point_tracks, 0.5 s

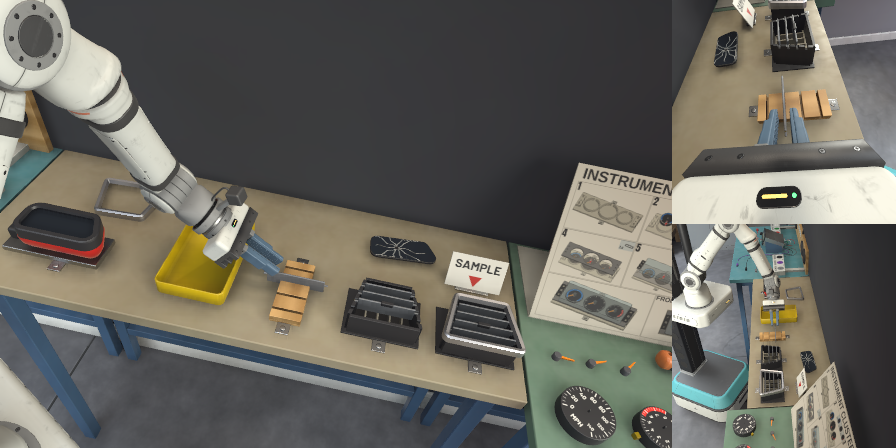R -114 72 838, 70 59 40, -17 69 -71, 16. Camera 1560, 12 -70 -70
0: (219.3, 223.5, 0.790)
1: (274.9, 255.2, 0.851)
2: (269.6, 270.1, 0.825)

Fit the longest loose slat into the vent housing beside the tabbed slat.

0: (227.4, 233.5, 0.803)
1: (281.6, 264.0, 0.865)
2: (276.6, 278.9, 0.839)
